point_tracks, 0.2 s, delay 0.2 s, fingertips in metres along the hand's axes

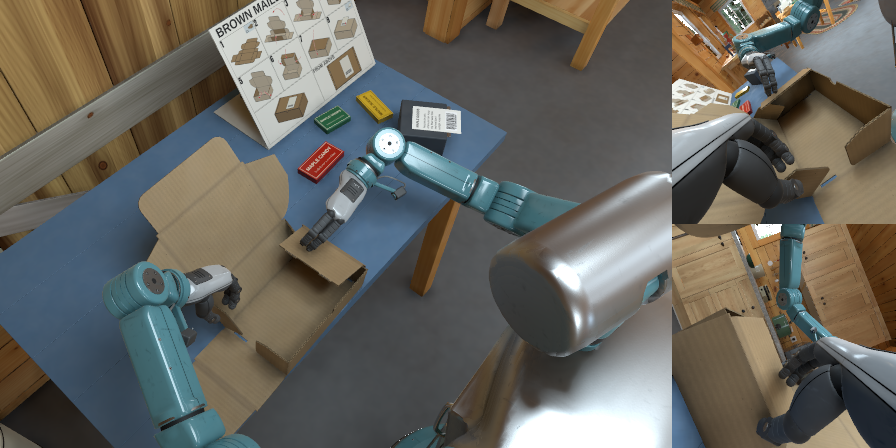R -41 24 1087, -62 64 46, -26 38 -88, 55, tips 15 12 124, 21 82 125, 4 82 125. L -201 152 987, 5 61 79, -58 66 -48, 21, tips 15 -29 124, 21 -64 125, 5 -65 126. Base. Camera 1823, 3 -57 -82
0: (353.2, 194.8, 1.032)
1: (319.8, 227.8, 1.120)
2: (308.4, 243.4, 1.054)
3 thumb: (0.015, 0.012, 0.124)
4 index: (0.021, 0.082, 0.125)
5 middle: (0.004, 0.082, 0.125)
10: (205.8, 271.8, 0.892)
11: (213.6, 317.0, 0.977)
12: (229.1, 300.1, 0.996)
13 thumb: (0.015, -0.029, 0.124)
14 index: (0.021, -0.064, 0.125)
15 middle: (0.005, -0.065, 0.126)
base: (0.000, 0.000, 0.000)

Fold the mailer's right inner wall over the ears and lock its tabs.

0: (353.1, 195.1, 1.033)
1: (319.7, 228.1, 1.121)
2: (308.4, 243.6, 1.055)
3 thumb: (0.015, 0.011, 0.124)
4 index: (0.022, 0.080, 0.126)
5 middle: (0.004, 0.081, 0.126)
10: (207.8, 277.7, 0.907)
11: (215.1, 321.6, 0.992)
12: (230.4, 304.7, 1.012)
14 index: (0.021, -0.065, 0.125)
15 middle: (0.005, -0.065, 0.125)
